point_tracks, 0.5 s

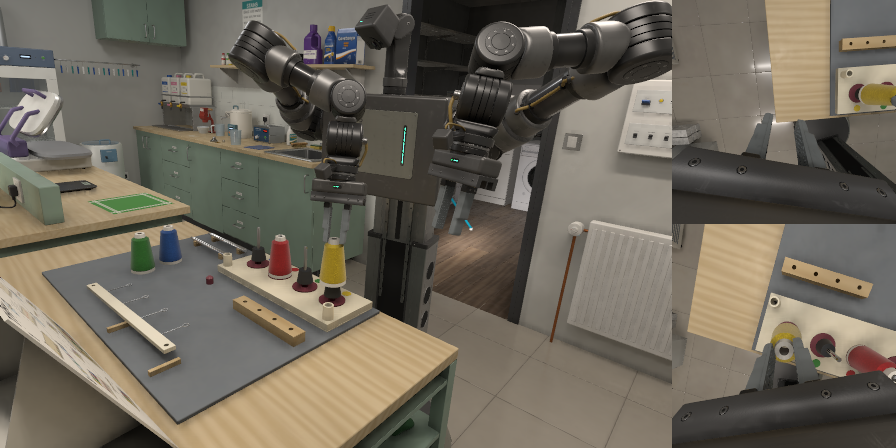R -3 29 903, -10 99 5, -97 -11 21, 24. L 189 1 721, -23 96 19, -49 -28 82, 30. Base. Camera 476, 4 -95 -30
0: (339.4, 180.1, 0.897)
1: (343.8, 237.8, 0.898)
2: (323.5, 235.3, 0.908)
10: (466.5, 153.8, 0.698)
11: (436.2, 219.6, 0.742)
12: (457.0, 227.9, 0.701)
base: (0.000, 0.000, 0.000)

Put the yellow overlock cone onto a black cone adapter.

0: (338.5, 199.6, 0.910)
1: (337.5, 255.7, 0.914)
2: (328.5, 254.6, 0.918)
10: (466.5, 153.9, 0.698)
11: (436.1, 219.7, 0.742)
12: (456.9, 228.0, 0.700)
